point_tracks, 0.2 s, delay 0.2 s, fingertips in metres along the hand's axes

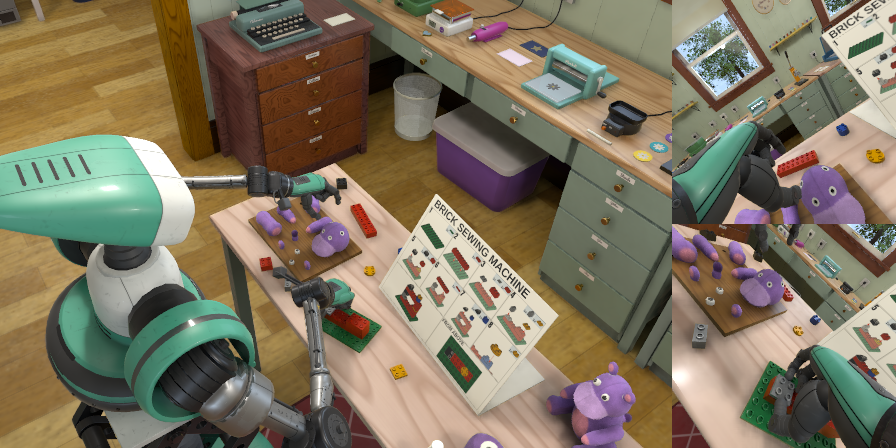R -16 214 1555, -4 68 73, 58 -58 57, 16, tips 17 25 106, 17 67 108, 7 45 63, -10 43 56, -22 42 51. L -23 -42 1659, 41 60 69, -80 60 -5, 33, tips 15 -14 125, 15 -80 125, 7 -44 74, -10 -40 66, -22 -39 60. Base. Camera 1254, -1 -72 -69
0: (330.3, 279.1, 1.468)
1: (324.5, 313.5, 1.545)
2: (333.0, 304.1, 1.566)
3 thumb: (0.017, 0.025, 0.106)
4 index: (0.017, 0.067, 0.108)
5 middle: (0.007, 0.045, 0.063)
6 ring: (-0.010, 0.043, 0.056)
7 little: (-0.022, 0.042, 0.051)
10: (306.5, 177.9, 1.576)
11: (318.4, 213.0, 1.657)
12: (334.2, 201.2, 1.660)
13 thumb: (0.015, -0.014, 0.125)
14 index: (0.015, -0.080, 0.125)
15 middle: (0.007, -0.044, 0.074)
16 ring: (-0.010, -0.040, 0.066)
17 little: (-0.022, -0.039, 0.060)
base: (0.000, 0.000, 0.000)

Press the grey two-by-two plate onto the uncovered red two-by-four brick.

0: (330.4, 282.3, 1.476)
1: (326.4, 314.6, 1.557)
2: (331.3, 309.1, 1.569)
3 thumb: (0.016, 0.036, 0.102)
4 index: (0.019, 0.053, 0.102)
5 middle: (0.007, 0.045, 0.064)
7 little: (-0.021, 0.042, 0.052)
10: (306.5, 177.9, 1.576)
11: (318.4, 213.0, 1.658)
12: (334.2, 201.1, 1.660)
13 thumb: (0.015, -0.014, 0.124)
15 middle: (0.007, -0.044, 0.073)
17 little: (-0.021, -0.039, 0.059)
